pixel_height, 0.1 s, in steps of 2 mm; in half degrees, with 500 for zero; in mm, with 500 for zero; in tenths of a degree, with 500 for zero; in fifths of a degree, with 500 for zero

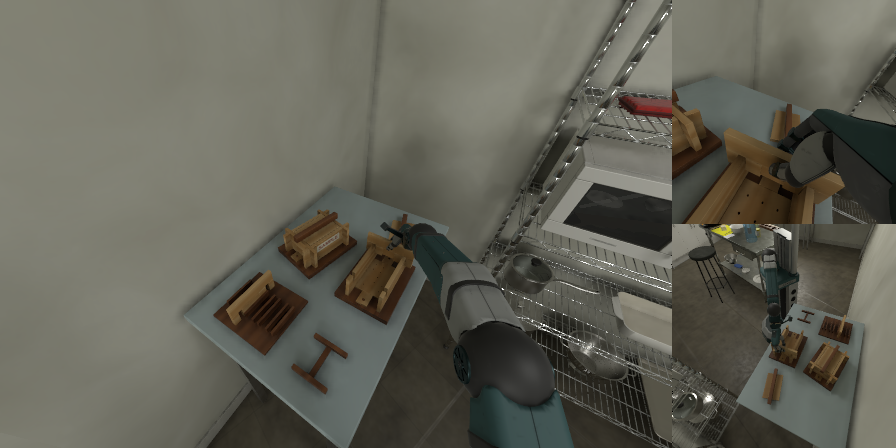R 188 627 607, -38 89 24, 56 1 83, 7, tips 14 33 124, 21 54 125, 4 56 125. Base. Head 65 41. Camera 1609, 0 66 75, 100 0 0

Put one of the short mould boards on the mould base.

R391243491500500500493t501515495i499490496m501495498 B500500500
